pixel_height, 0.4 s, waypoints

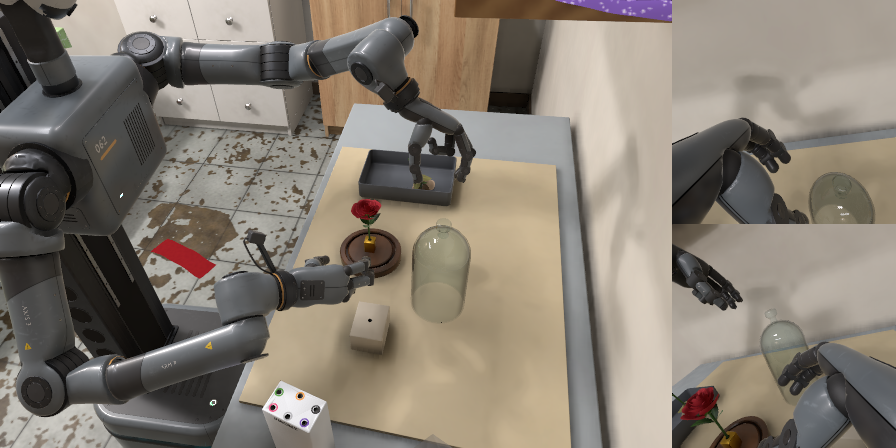R -42 723 645, 29 53 80, 95 -6 -31, 60, tips 17 8 123, 27 85 124, 6 85 124, -13 41 66. L 133 592 725, -1 91 -40, -100 -4 -6, 56, tips 17 -10 124, 27 -83 125, 6 -83 125, -13 -40 67. Base. Camera 869, -5 69 72, 100 8 0

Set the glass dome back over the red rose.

R343263146500500500501t500500500i500501500m500500500r500500500 L444187282492506494501t500501500i500500500r500500500 B500500500
